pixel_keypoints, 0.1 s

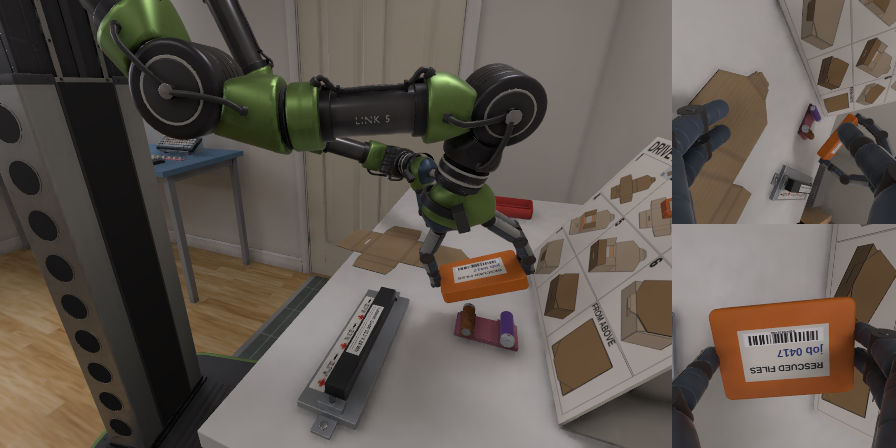R 207 66 485, 42 79 44, 89 -27 -36, 107, tips 0 -61 146, 12 62 147, -12 62 147. L 244 -27 727, 36 80 -48, 11 -55 -83, 90, tips 0 54 146, 12 -53 147, -12 -53 147. Base. Camera 355, -2 -92 -38

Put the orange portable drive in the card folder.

R605451594589564555651520649t500517502i500486502m500486502 L583421500621455496599501504t500500500i500500500m500500500 B500500500
